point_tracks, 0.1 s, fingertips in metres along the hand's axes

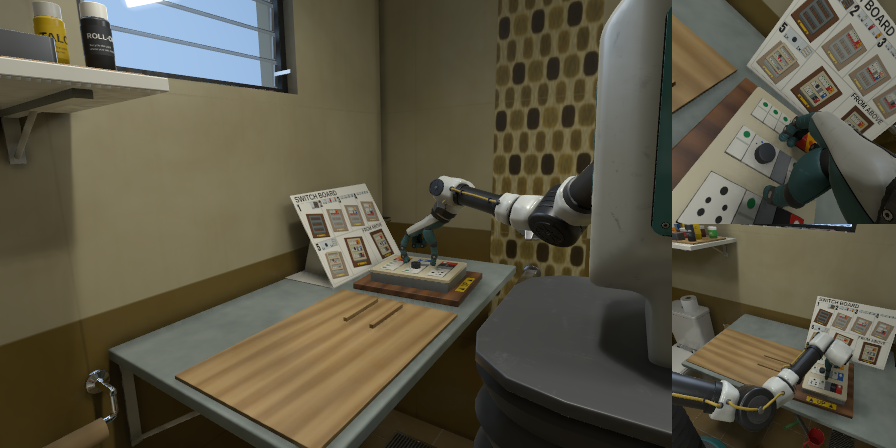R 240 103 1143, 4 98 19, -84 -7 54, 63, tips 15 7 124, 24 85 125, 6 84 126, -10 40 66, -22 39 60. Base. Camera 393, -4 -98 -18
0: (418.2, 217.6, 1.121)
1: (432.1, 260.3, 1.121)
2: (404.7, 256.9, 1.165)
3 thumb: (0.015, 0.007, 0.124)
4 index: (0.024, 0.085, 0.125)
5 middle: (0.006, 0.084, 0.126)
6 ring: (-0.010, 0.040, 0.066)
7 little: (-0.022, 0.039, 0.060)
base: (0.000, 0.000, 0.000)

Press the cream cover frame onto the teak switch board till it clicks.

0: (418.2, 217.6, 1.121)
1: (430.9, 260.1, 1.123)
2: (405.9, 257.0, 1.164)
3 thumb: (0.015, 0.010, 0.124)
4 index: (0.024, 0.082, 0.125)
5 middle: (0.006, 0.082, 0.126)
6 ring: (-0.010, 0.041, 0.066)
7 little: (-0.022, 0.040, 0.059)
